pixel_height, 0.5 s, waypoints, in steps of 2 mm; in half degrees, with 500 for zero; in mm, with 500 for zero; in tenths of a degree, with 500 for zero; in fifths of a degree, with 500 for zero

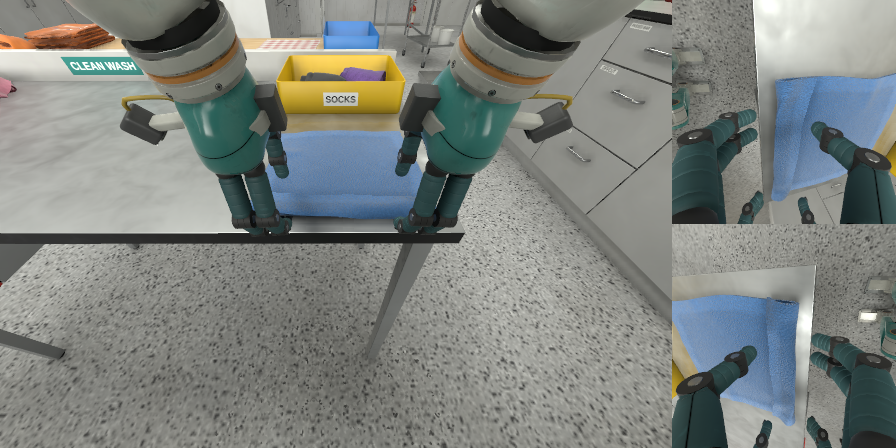R 88 187 221, -9 95 30, 1 31 -95, 60, tips 0 -39 145, 12 38 146, -12 38 147. L -72 188 219, 10 95 29, 0 -29 96, 60, tips 0 39 146, 12 -38 147, -12 -38 147. Base. Head 0 48. Camera 1036, 0 74 67, 100 0 0

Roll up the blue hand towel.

R402218408537501501501t500500500i500500500m500500500 L280221407535500500501t500500500i500500500m500500500 B500500500 E500500
